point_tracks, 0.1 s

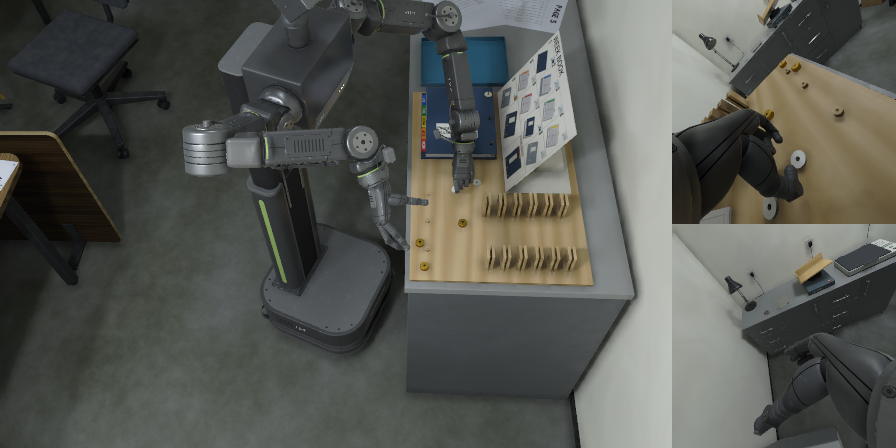R 160 1 1331, 87 41 27, -41 91 -8, 81, tips 13 -10 103, 18 89 104, 3 90 105, -11 90 102, -24 88 86. L 366 -118 1973, 9 56 82, 8 -83 56, 21, tips 14 -16 90, 14 -62 92, 5 -37 62, -8 -34 55, -18 -33 50. Base. Camera 1624, -8 -56 -82
0: (363.0, 198.5, 1.298)
1: (423.1, 201.0, 1.335)
2: (403.6, 245.9, 1.326)
3: (0.013, -0.010, 0.103)
4: (0.018, 0.089, 0.104)
5: (0.003, 0.090, 0.105)
6: (-0.011, 0.090, 0.102)
7: (-0.024, 0.088, 0.086)
10: (458.4, 158.5, 1.874)
11: (455.6, 178.6, 1.984)
12: (456.0, 189.4, 1.961)
13: (0.014, -0.016, 0.090)
14: (0.014, -0.062, 0.092)
15: (0.005, -0.037, 0.062)
16: (-0.008, -0.034, 0.055)
17: (-0.018, -0.033, 0.050)
base: (0.000, 0.000, 0.000)

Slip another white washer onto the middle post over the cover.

0: (363.0, 198.5, 1.298)
1: (423.1, 201.0, 1.335)
2: (403.5, 245.9, 1.326)
10: (458.2, 159.3, 1.876)
11: (455.4, 179.3, 1.986)
12: (455.8, 190.1, 1.963)
